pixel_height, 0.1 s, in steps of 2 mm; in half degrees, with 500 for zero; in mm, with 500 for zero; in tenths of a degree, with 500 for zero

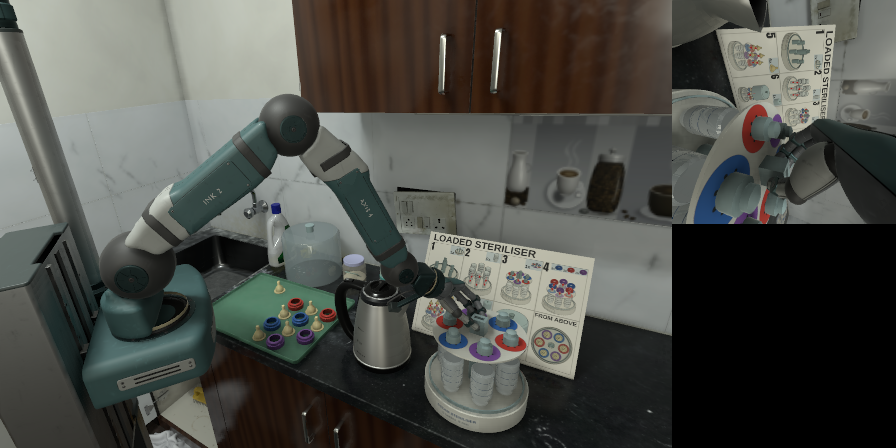R 276 546 709, 59 71 -39, 53 2 85, 20, tips 15 30 124, 23 66 125, 6 65 125. Base. Camera 752, -3 38 92, 100 7 0

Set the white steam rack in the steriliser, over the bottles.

R475323100500500500485t501514496i499493498m500494498 B500500500
